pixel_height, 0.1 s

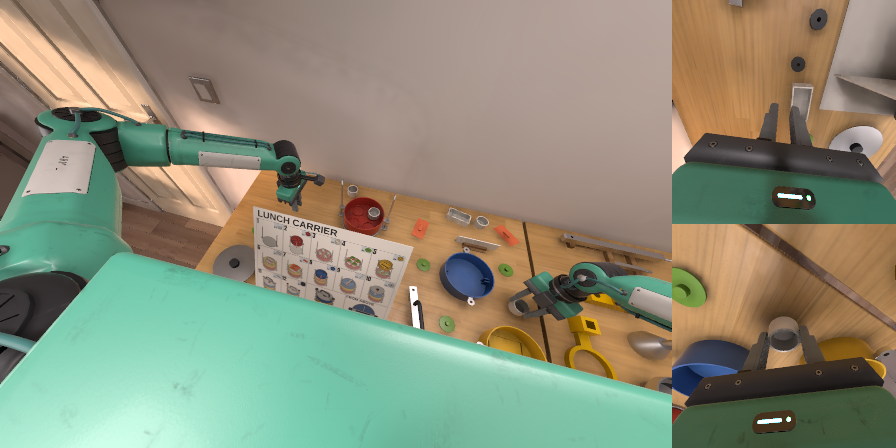R 555 699 155, -19 98 -8, 39 0 -92, 43. L -136 617 473, 0 100 0, -37 0 -93, 17. Base. Camera 739, 0 84 54, 100 0 0

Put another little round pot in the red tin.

R518303066500500500490 L296204122 B500500500
